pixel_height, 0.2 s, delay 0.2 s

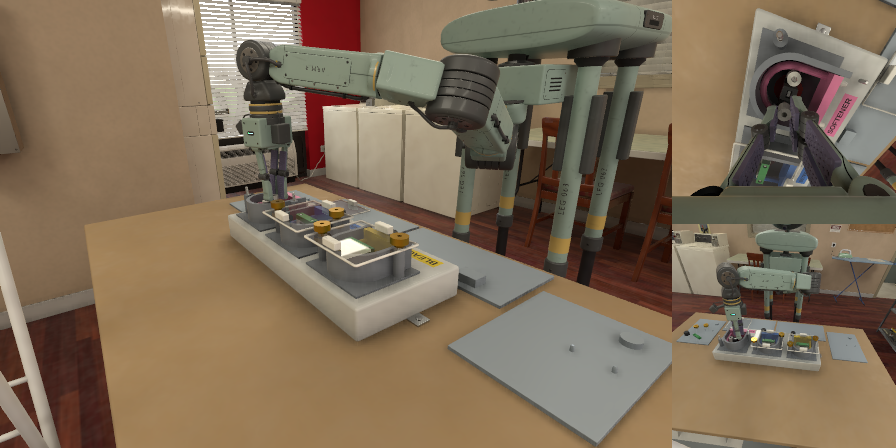R -136 199 757, 0 100 0, 63 0 78, 15. Base. Camera 309, -1 34 94, 100 3 0

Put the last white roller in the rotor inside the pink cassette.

R272194101500500500494
